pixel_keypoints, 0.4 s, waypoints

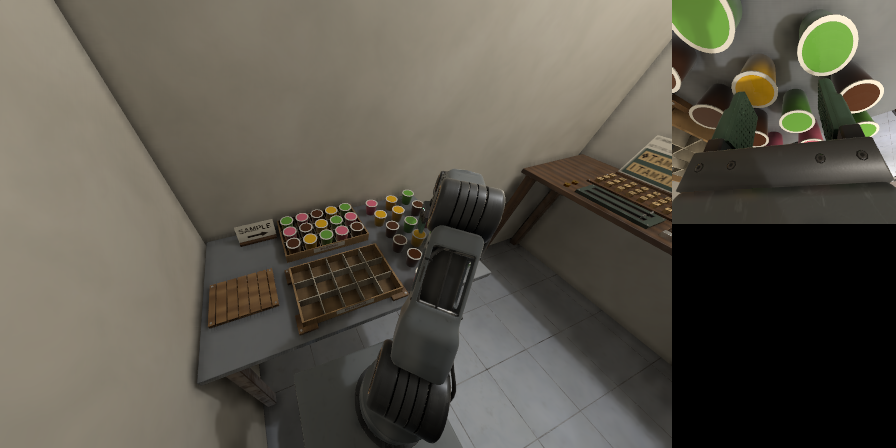R 344 14 811, 0 72 69, 100 4 -3, 64. Camera 662, 0 -72 -70

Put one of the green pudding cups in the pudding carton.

R614461523592498523615500520
